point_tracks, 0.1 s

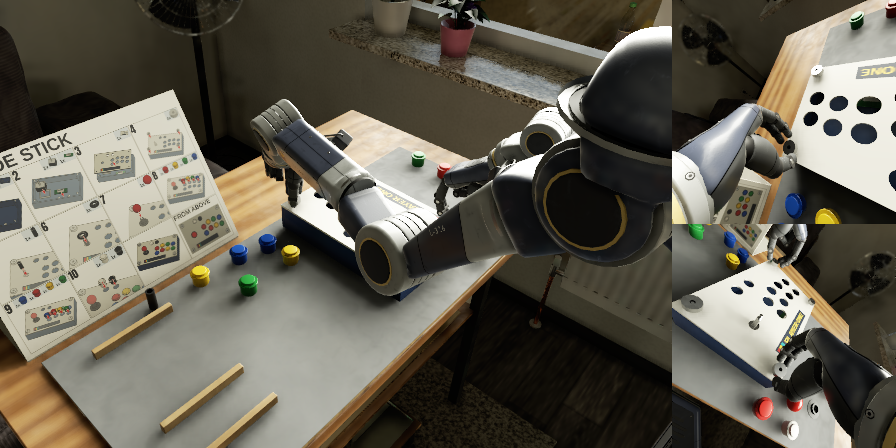R 225 -11 1040, -1 79 62, -79 -38 47, 23, tips 15 28 124, 23 67 125, 7 66 125, -10 42 58, -22 39 53. L -82 -58 1085, -2 78 62, 4 62 -78, 24, tips 16 -26 124, 25 -66 125, 6 -64 125, -10 -40 58, -22 -39 53. Base. Camera 715, 2 -78 -62
0: (466.4, 161.6, 0.966)
1: (467.2, 221.4, 1.030)
2: (446.1, 212.6, 1.050)
3: (0.015, 0.028, 0.124)
4: (0.023, 0.067, 0.125)
5: (0.007, 0.066, 0.125)
6: (-0.010, 0.042, 0.058)
7: (-0.022, 0.039, 0.053)
10: (290.8, 138.7, 1.011)
11: (292.4, 199.9, 1.068)
12: (292.8, 186.6, 1.103)
13: (0.016, -0.026, 0.124)
14: (0.025, -0.066, 0.125)
15: (0.006, -0.064, 0.125)
16: (-0.010, -0.040, 0.058)
17: (-0.022, -0.039, 0.053)
base: (0.000, 0.000, 0.000)

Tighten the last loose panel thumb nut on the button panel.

0: (466.4, 161.4, 0.965)
1: (470.7, 218.9, 1.035)
2: (442.4, 214.4, 1.045)
3: (0.015, 0.024, 0.124)
4: (0.023, 0.072, 0.125)
5: (0.007, 0.070, 0.125)
6: (-0.010, 0.041, 0.063)
7: (-0.021, 0.038, 0.056)
10: (291.5, 140.1, 1.012)
11: (298.4, 202.0, 1.067)
12: (287.9, 187.7, 1.104)
13: (0.016, -0.022, 0.124)
14: (0.024, -0.070, 0.125)
15: (0.006, -0.069, 0.125)
16: (-0.010, -0.040, 0.060)
17: (-0.021, -0.038, 0.056)
